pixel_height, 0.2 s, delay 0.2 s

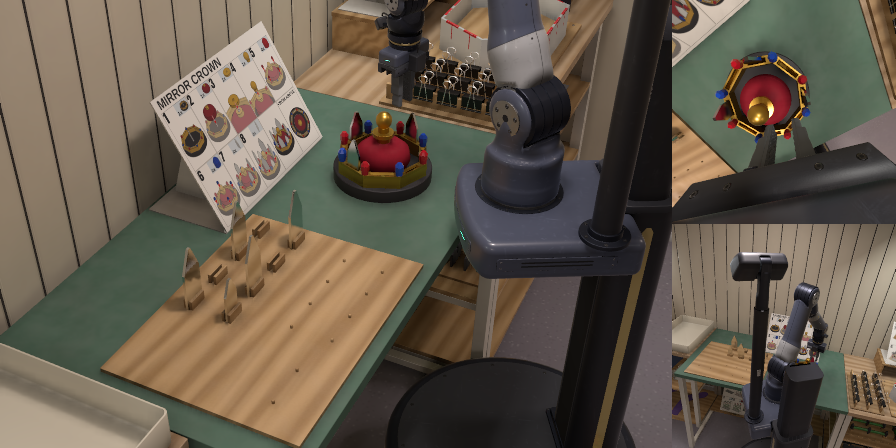R 135 933 1745, 0 100 0, 67 0 75, 24. Base. Camera 1119, 0 59 81, 100 1 0

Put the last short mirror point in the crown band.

R379109198500466500500 B500500500
